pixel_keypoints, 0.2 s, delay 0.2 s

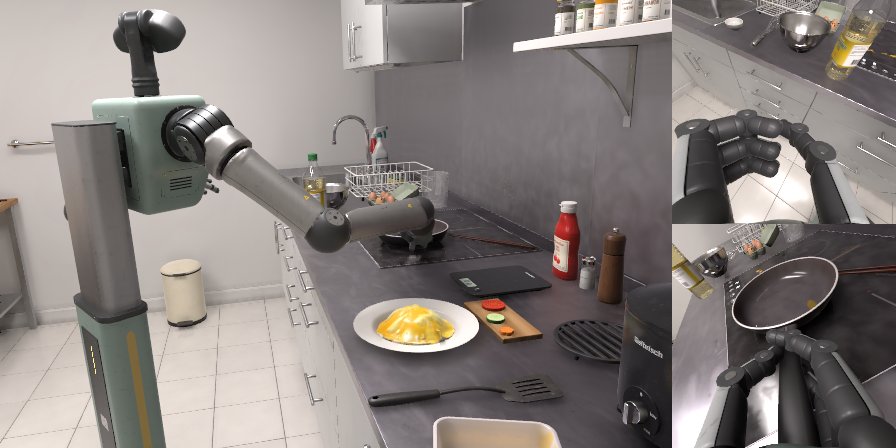R 234 41 1633, 7 20 98, 96 24 -11, 12, tips 0 -8 144, 23 -9 140, 0 22 147, -23 1 145. L -462 -130 2060, 69 35 63, 63 16 -76, 0, tips 0 0 145, 23 -11 109, 0 -11 108, -23 -11 109. Base. Camera 531, -5 -97 -25

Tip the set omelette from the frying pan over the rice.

R579514501572521501579523502t500517492i500500500m500477491r500479485 L352429500t500500500i500500501m500500500r500500501 B500500500
